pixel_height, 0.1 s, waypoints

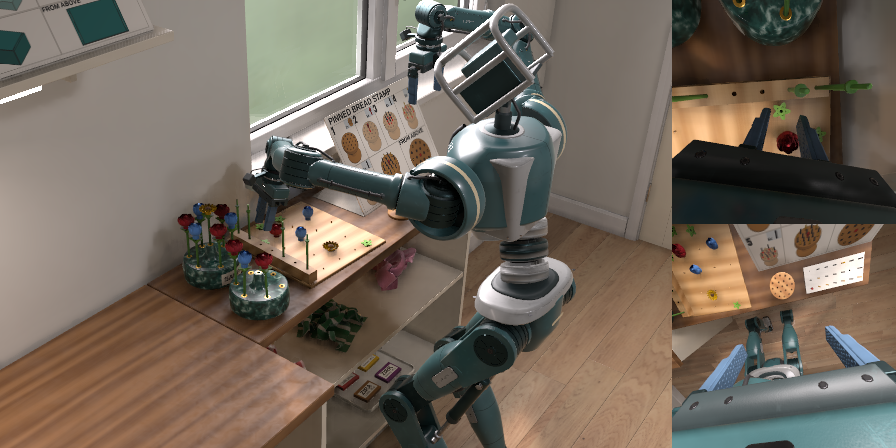R 243 838 2074, 0 100 0, 61 0 80, 110. L -176 1150 1929, -22 97 -13, -52 0 85, 37. Base. Camera 1229, 1 51 86, 100 -1 0

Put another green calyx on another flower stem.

R424092390 L263225069501498500500 B500500500
